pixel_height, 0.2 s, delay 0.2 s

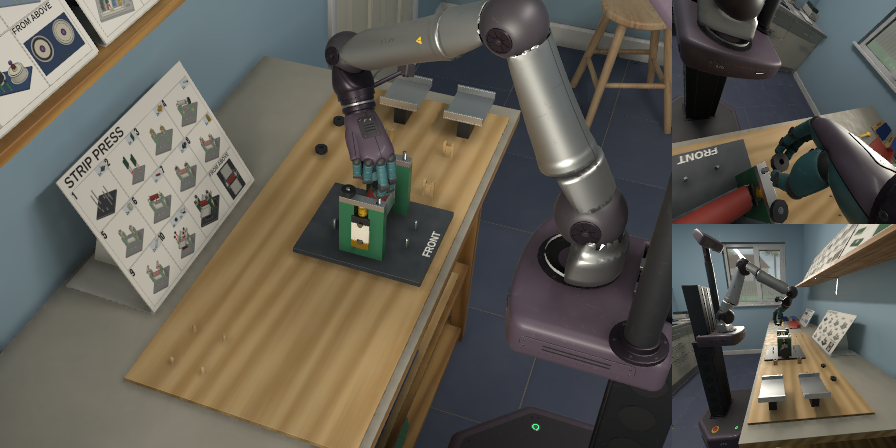R 74 1031 1282, 2 100 0, 34 0 -94, 21, tips 15 29 124, 24 65 126, 6 64 125, -10 42 58, -22 41 53. Base. Camera 1237, 0 66 75, 100 0 0

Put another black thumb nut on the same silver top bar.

R378185195500490499485t500506499i499495499m500497499r500500499l501500500 B500500500
